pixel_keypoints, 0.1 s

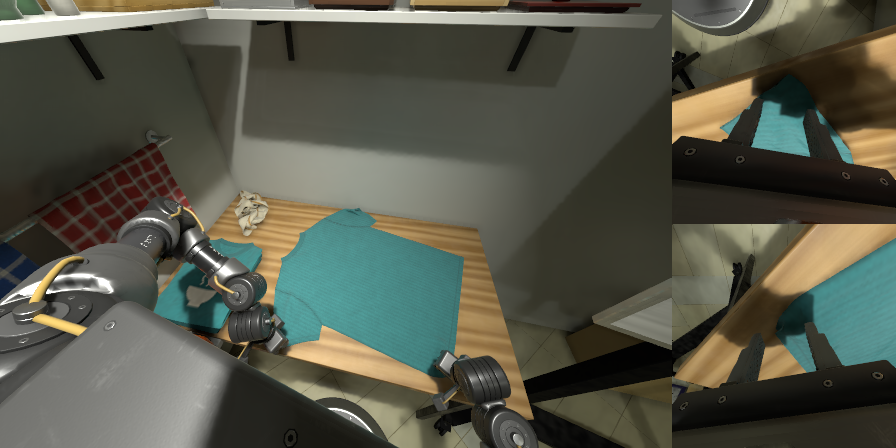R 314 414 623, 12 51 85, -74 -52 42, 50. L -176 345 688, 10 55 83, -73 -52 44, 50. Base. Head 23 46. Camera 775, 0 -70 -72

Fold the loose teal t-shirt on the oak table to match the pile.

R627721504621736499602705500 L428655502437653499447679499 B500500500 E499500
